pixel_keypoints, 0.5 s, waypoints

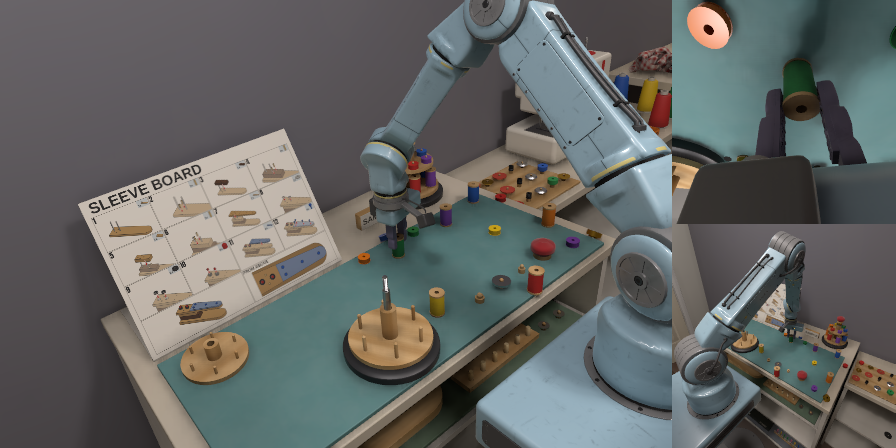R 118 36 1079, 12 85 51, 61 -46 64, 25. Camera 645, -12 -85 -51

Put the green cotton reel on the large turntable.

R553441496554523503560516489
